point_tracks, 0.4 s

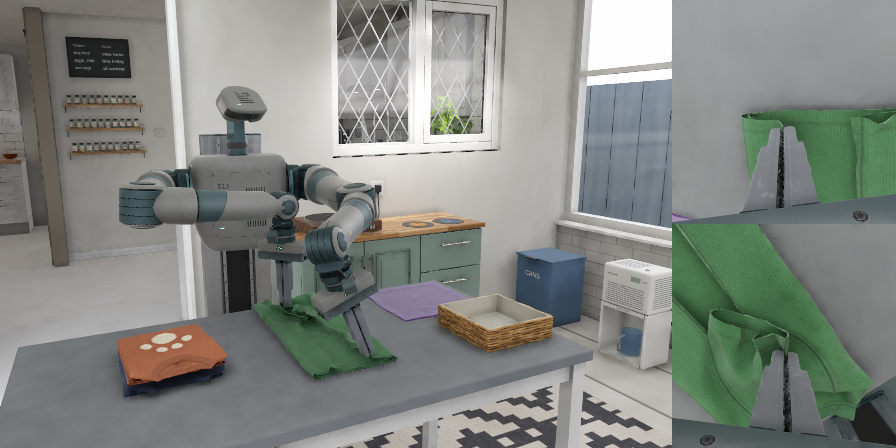R -134 206 1425, 2 98 19, -93 -5 36, 3. L 66 271 1160, 34 88 32, -84 44 -33, 3. Base. Camera 517, -1 -98 -19
0: (283.0, 256.7, 1.402)
1: (288.4, 300.8, 1.421)
2: (280.8, 299.9, 1.429)
10: (347.1, 301.6, 1.121)
11: (361.2, 350.5, 1.157)
12: (369.7, 345.1, 1.164)
base: (0.000, 0.000, 0.000)

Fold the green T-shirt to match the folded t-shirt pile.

0: (281.6, 260.2, 1.403)
1: (286.8, 304.4, 1.421)
2: (279.5, 303.5, 1.429)
10: (345.7, 304.1, 1.122)
11: (360.4, 352.7, 1.157)
12: (369.0, 347.1, 1.164)
